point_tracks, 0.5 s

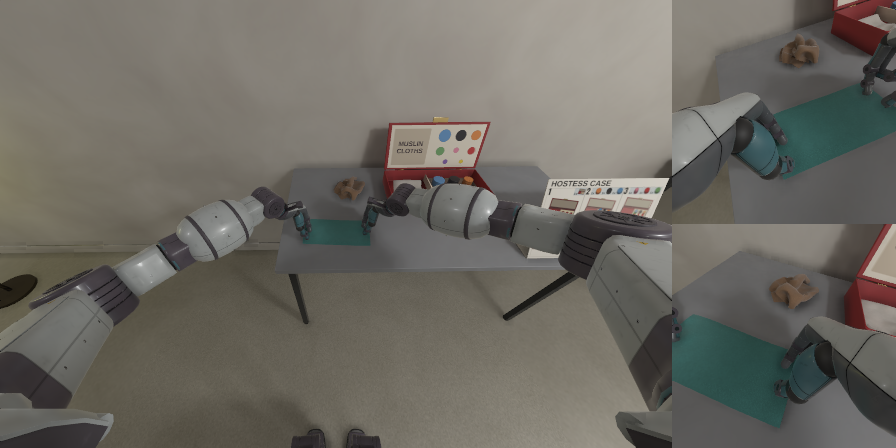R 123 14 942, -33 76 56, -1 -60 80, 12, tips 21 35 153, 23 81 154, 9 54 93. L -118 32 925, 33 78 53, -9 58 -81, 12, tips 21 -34 153, 23 -79 154, 9 -55 93. Base. Head 0 48. Camera 733, 0 -67 -74
0: (376.7, 203.4, 0.875)
1: (364.6, 228.8, 0.929)
2: (363.8, 224.1, 0.955)
3: (0.021, 0.035, 0.153)
4: (0.023, 0.081, 0.154)
5: (0.009, 0.054, 0.093)
10: (294.1, 207.0, 0.861)
11: (305.7, 233.2, 0.912)
12: (307.2, 228.4, 0.938)
13: (0.021, -0.034, 0.153)
14: (0.023, -0.079, 0.154)
15: (0.009, -0.055, 0.093)
base: (0.000, 0.000, 0.000)
head: (0.000, 0.837)

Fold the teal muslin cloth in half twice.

0: (378.7, 210.1, 0.854)
1: (366.0, 235.5, 0.909)
2: (365.1, 230.4, 0.935)
4: (0.022, 0.083, 0.155)
5: (0.009, 0.055, 0.093)
10: (296.3, 201.9, 0.881)
11: (306.8, 228.4, 0.929)
12: (308.7, 223.6, 0.956)
14: (0.022, -0.083, 0.155)
15: (0.009, -0.054, 0.092)
head: (0.002, 0.836)
